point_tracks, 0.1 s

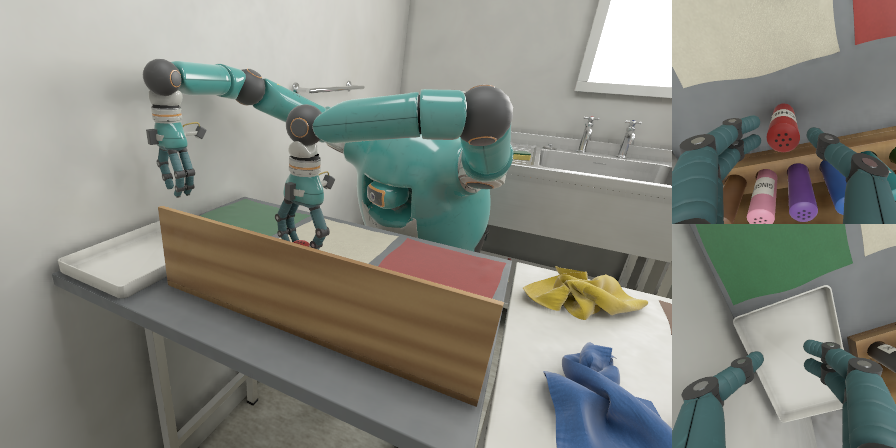R -368 -87 896, -5 92 40, 73 30 -61, 44, tips 0 -31 146, 12 29 147, -12 30 147. L -69 39 789, -6 92 38, 73 30 -61, 51, tips 0 34 146, 12 -34 147, -12 -33 146. Base. Camera 425, 5 -92 -38
0: (168.3, 132.5, 0.849)
1: (168.3, 181.8, 0.916)
2: (181.6, 188.6, 0.877)
3: (0.000, -0.031, 0.146)
4: (0.012, 0.029, 0.147)
5: (-0.012, 0.030, 0.147)
10: (303.0, 185.4, 0.743)
11: (313.2, 248.2, 0.767)
12: (289.6, 236.6, 0.811)
13: (0.000, 0.034, 0.146)
14: (0.012, -0.034, 0.147)
15: (-0.012, -0.033, 0.146)
base: (0.000, 0.000, 0.000)

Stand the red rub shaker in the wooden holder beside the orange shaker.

5: (-0.012, 0.029, 0.147)
10: (303.1, 185.6, 0.743)
11: (313.0, 248.3, 0.768)
12: (289.9, 236.9, 0.810)
13: (0.000, 0.032, 0.146)
14: (0.012, -0.031, 0.147)
15: (-0.012, -0.031, 0.146)
